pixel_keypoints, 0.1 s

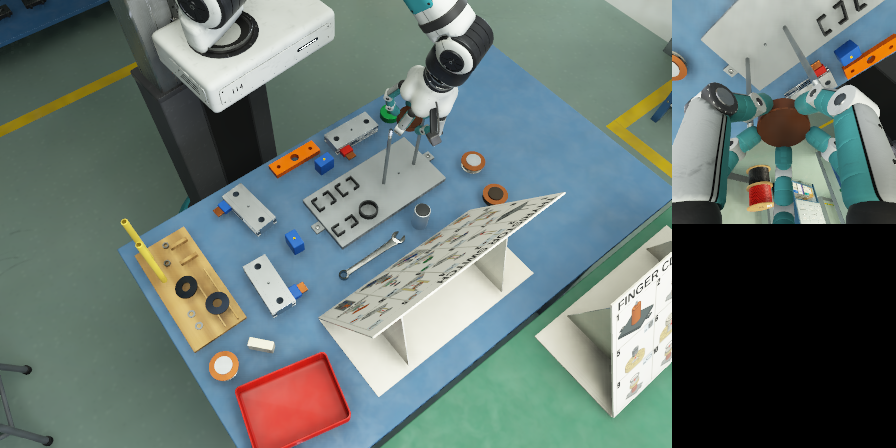R 148 -213 1045, -19 24 95, -56 -82 10, 44, tips 0 -30 146, 28 -9 146, 18 24 146, -18 24 146, -29 -10 146. Base. Camera 1025, 0 -49 -87

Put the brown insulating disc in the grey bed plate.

R593312526579368524565339523t500513494i484506492m490485492r510485493l517505493 B500500500
